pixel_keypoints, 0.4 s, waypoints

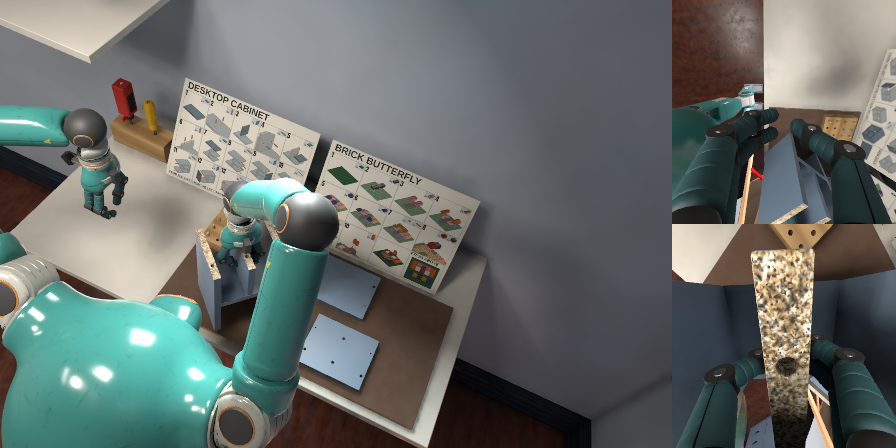R -223 87 1239, -16 59 79, 89 -26 37, 9, tips 0 -12 144, 12 14 145, -12 14 146. L -489 -42 1161, -14 57 81, 40 -72 57, 12, tips 0 16 145, 12 -14 147, -12 -14 146. Base. Camera 1284, 13 -58 -80

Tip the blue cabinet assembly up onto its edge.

R418520504413565506421560504t500528482i500475488m500473486 L265417499280464498273477501t500500500i500500500m500500500 B500500500
